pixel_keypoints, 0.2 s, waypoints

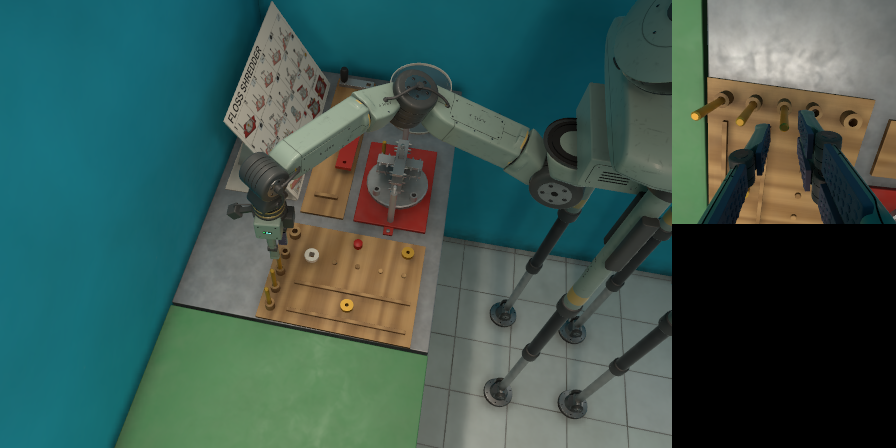R -131 47 1250, 0 54 84, 8 -84 54, 25. Base. Camera 2009, 0 -54 -84

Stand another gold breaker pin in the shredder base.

R436498522440555520443529520 B500501500
